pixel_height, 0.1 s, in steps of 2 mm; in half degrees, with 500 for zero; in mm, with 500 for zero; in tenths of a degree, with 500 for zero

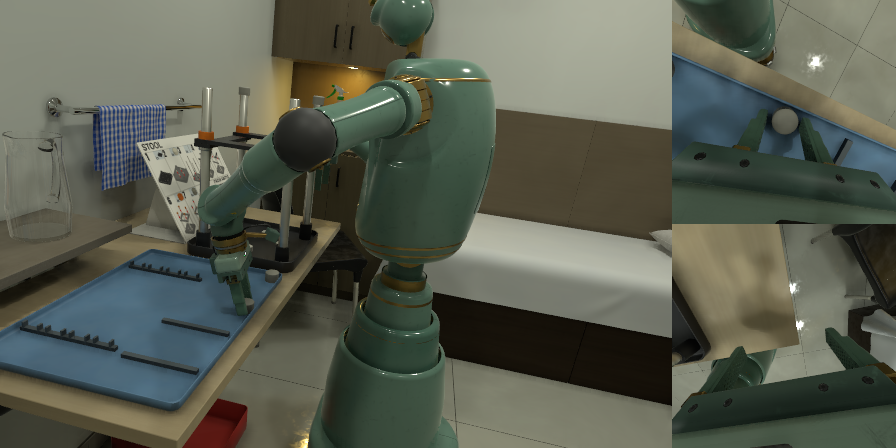R -12 332 1549, 0 100 0, 19 0 98, 110. L -140 451 838, 26 97 -1, 0 -1 -100, 45. Base. Camera 1231, 3 29 96, 99 -11 0

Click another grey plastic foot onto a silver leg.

R321183449 L243302390500500500460 B500500500
